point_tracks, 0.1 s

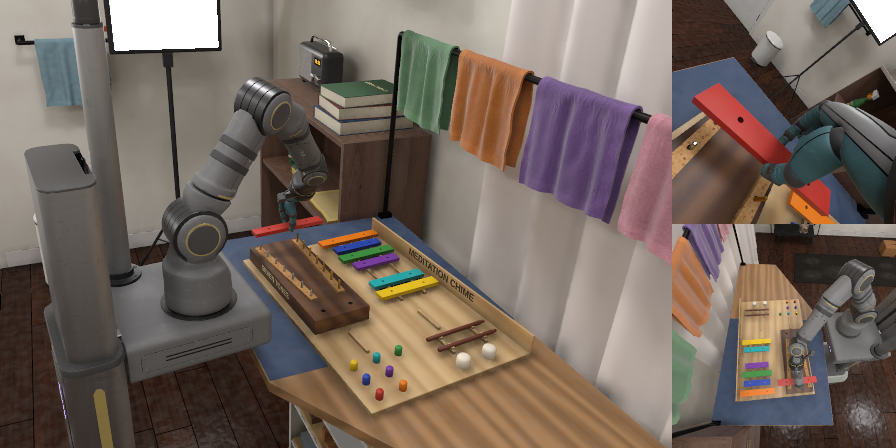R -124 0 1609, -4 90 44, -49 -40 77, 15, tips 13 19 104, 13 58 105, 6 36 57. Base. Camera 838, 4 -90 -44
0: (287.3, 179.8, 1.556)
1: (289.9, 225.8, 1.595)
2: (284.0, 220.3, 1.623)
3: (0.013, 0.019, 0.104)
4: (0.013, 0.058, 0.105)
5: (0.006, 0.036, 0.057)
base: (0.000, 0.000, 0.000)

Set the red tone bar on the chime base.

0: (278.9, 185.1, 1.566)
1: (280.3, 229.5, 1.611)
2: (277.0, 226.2, 1.627)
3: (0.013, 0.025, 0.104)
4: (0.013, 0.053, 0.104)
5: (0.006, 0.036, 0.058)
